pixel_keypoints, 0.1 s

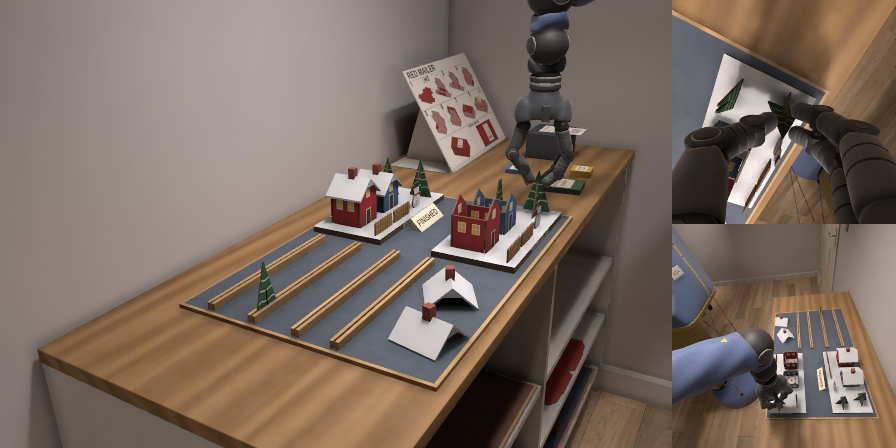R 423 -102 1329, 5 93 36, 98 2 -18, 13, tips 0 -19 176, 15 17 178, -15 17 178. Base. Camera 513, -4 -93 -37

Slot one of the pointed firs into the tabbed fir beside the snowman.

R703351504690434504709435503t500500500i500500500m500500500 B500500500
